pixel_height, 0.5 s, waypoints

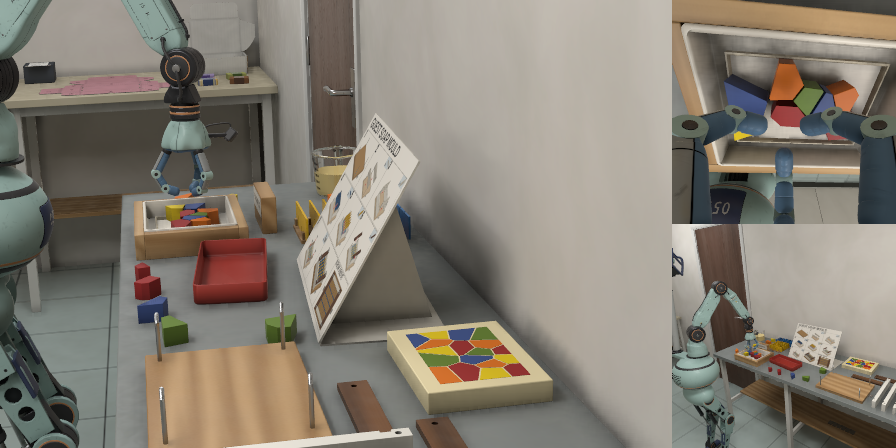R -308 505 2130, -2 100 -4, -27 -4 -96, 34, tips 0 -25 133, 21 13 133, -21 12 133. Base. Camera 586, -1 26 97, 100 3 0

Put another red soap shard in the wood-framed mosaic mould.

R187191086500504499506t500495500i505503500m495503500 B500500500
